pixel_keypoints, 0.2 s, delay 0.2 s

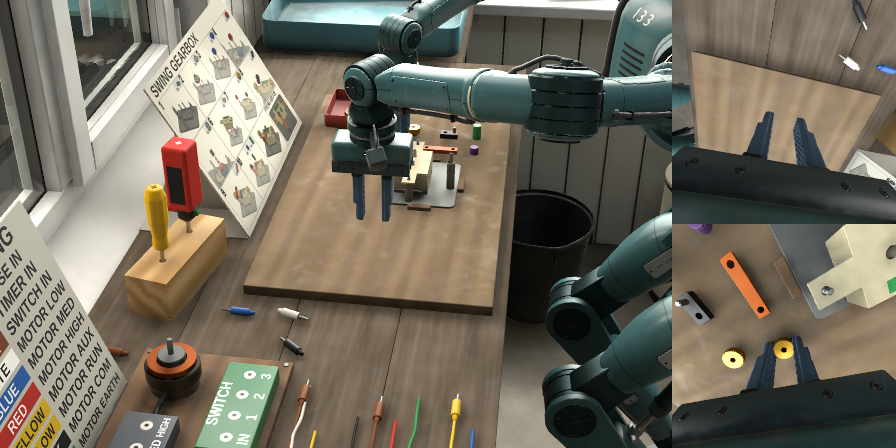R 117 -155 1991, 2 85 53, -47 48 -74, 22. L 55 -20 1581, 3 85 53, -98 -7 18, 27. Base. Camera 973, -2 -84 -54

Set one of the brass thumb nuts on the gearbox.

R562271495563358491560365499 L535371500521477500552480500 B500500500
